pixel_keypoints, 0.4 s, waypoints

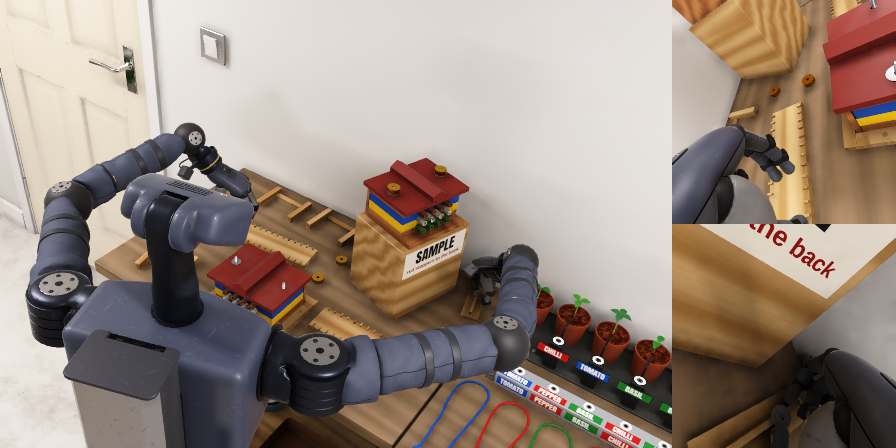R 336 167 1700, -6 78 63, -22 -62 75, 12, tips 18 28 106, 17 67 108, 7 43 74, -10 40 66, -21 39 59. L -247 -18 1741, -7 79 61, -99 -13 5, 40, tips 15 -20 124, 24 -74 125, 6 -75 125, -10 -40 66, -22 -39 59. Base. Camera 1153, 7 -79 -61

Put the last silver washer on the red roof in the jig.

R650548501642609503638599499t500504500i501496500m500500500r500499500l500500500 L397426500384485500411491500t500500500i500501500m500500500r500500500l500500500 B500500500
